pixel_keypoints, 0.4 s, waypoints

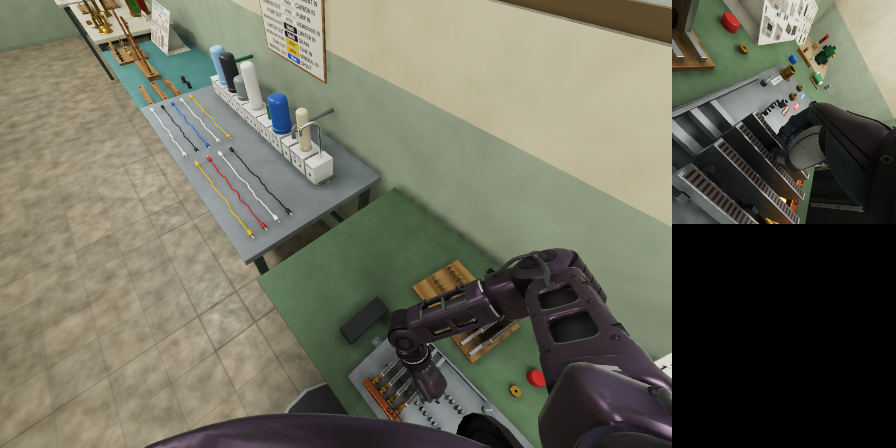R 205 380 618, -7 69 72, 72 54 -44, 6, tips 15 32 103, 19 52 105, 3 50 103, -9 34 55, -18 32 50. Base. Camera 795, 0 -59 -81

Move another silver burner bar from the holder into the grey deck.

R606711472580724480592743474t500500500i500500500m500500500r500500500l501500500 B500500500
